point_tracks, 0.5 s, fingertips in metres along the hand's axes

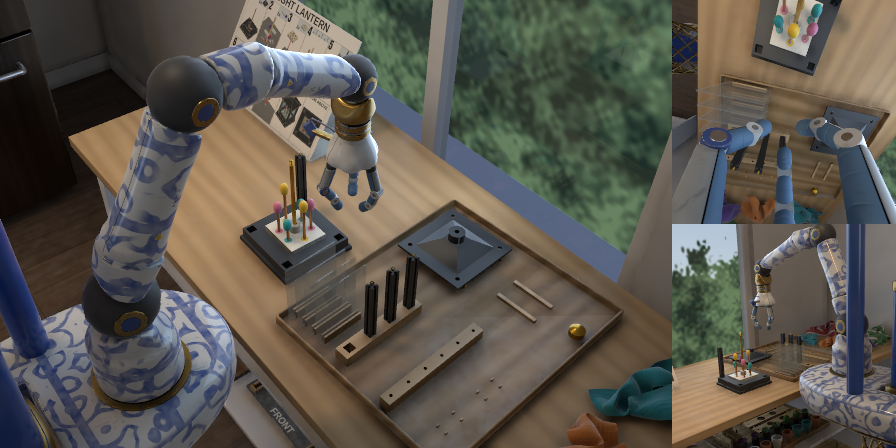R 27 -45 1385, 0 73 69, 91 -28 30, 34, tips 0 -25 147, 21 12 146, -21 13 147. Base. Camera 1135, 0 -73 -68
0: (351.5, 144.0, 1.303)
1: (336.7, 201.7, 1.377)
2: (363.9, 193.6, 1.393)
3 thumb: (0.000, -0.025, 0.147)
4 index: (0.021, 0.012, 0.146)
5 middle: (-0.021, 0.013, 0.147)
base: (0.000, 0.000, 0.000)

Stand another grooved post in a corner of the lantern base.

0: (368.1, 200.6, 1.231)
1: (352.0, 258.7, 1.305)
2: (380.0, 248.5, 1.323)
4 index: (0.021, 0.013, 0.146)
